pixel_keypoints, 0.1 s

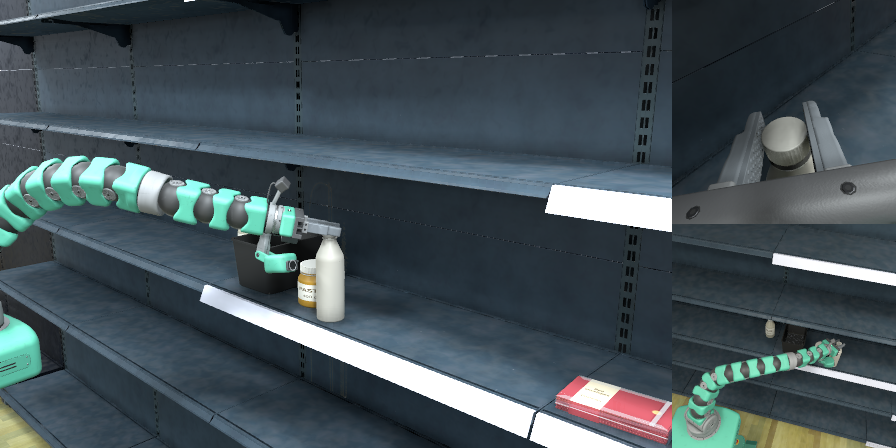R -3 12 1461, 98 18 11, 8 20 -98, 32. Camera 541, 0 -98 -22

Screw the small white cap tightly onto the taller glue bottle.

R447496514499512489498514511
